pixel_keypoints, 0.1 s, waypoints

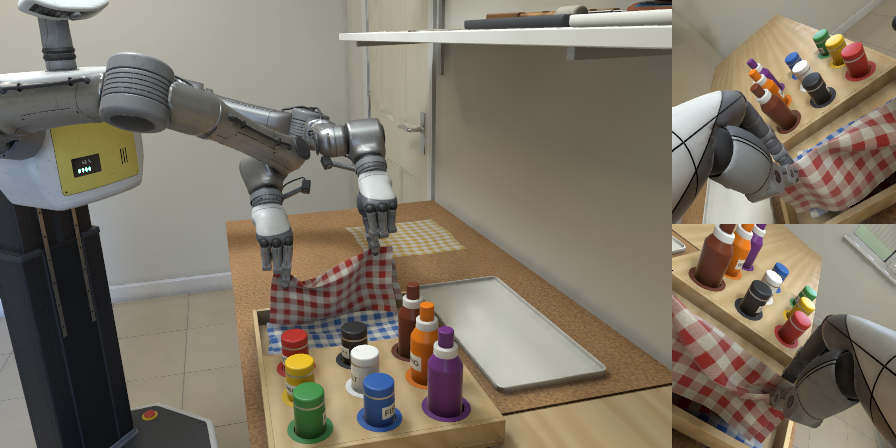R -100 108 1117, 6 97 23, 18 21 -96, 0, tips 18 46 133, 17 61 135, 7 48 67, -11 47 60. L 76 44 1144, 6 97 23, -18 -22 96, 0, tips 18 -46 133, 18 -60 136, 7 -48 68, -11 -46 60. Base. Camera 568, -4 -95 -32

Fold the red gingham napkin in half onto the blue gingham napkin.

R443499497447586497448591497t503525488i506471485m500500501r500500500 L536449495538536498541541493t503472487i506532483m500500501r500500500 B500500500
